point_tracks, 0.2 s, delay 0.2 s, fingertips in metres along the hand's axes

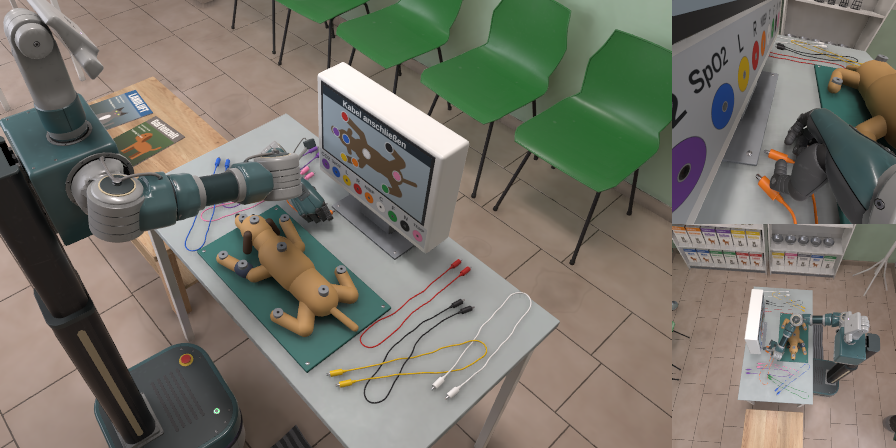R -27 -31 1645, 40 44 80, 48 64 -60, 13, tips 17 27 107, 17 66 108, 6 43 74, -10 41 66, -21 39 59. Base. Camera 1209, 0 -67 -74
0: (306.6, 191.2, 1.549)
1: (322.6, 208.3, 1.655)
2: (328.1, 215.5, 1.635)
3 thumb: (0.017, 0.027, 0.107)
4 index: (0.017, 0.066, 0.108)
5 middle: (0.006, 0.043, 0.074)
6 ring: (-0.010, 0.041, 0.066)
7 little: (-0.021, 0.039, 0.059)
base: (0.000, 0.000, 0.000)

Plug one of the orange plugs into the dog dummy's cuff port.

0: (307.3, 195.1, 1.555)
1: (323.2, 211.7, 1.661)
2: (328.7, 219.1, 1.641)
3 thumb: (0.018, 0.027, 0.106)
4 index: (0.017, 0.066, 0.107)
